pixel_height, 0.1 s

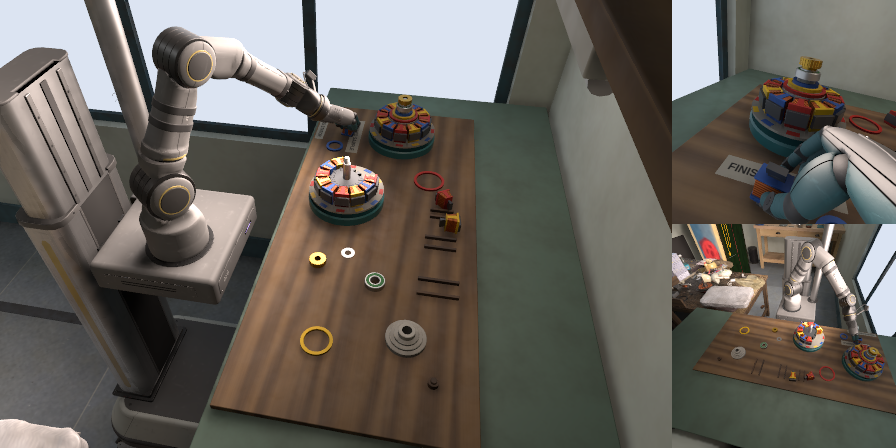R 32 731 1122, 19 83 52, 94 0 -34, 9, tips 13 23 104, 13 54 105, 5 36 60. Base. Camera 765, 0 69 72, 100 0 0

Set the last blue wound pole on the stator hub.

R347126036500500500491t502519493i503482493m500500498 B500500500
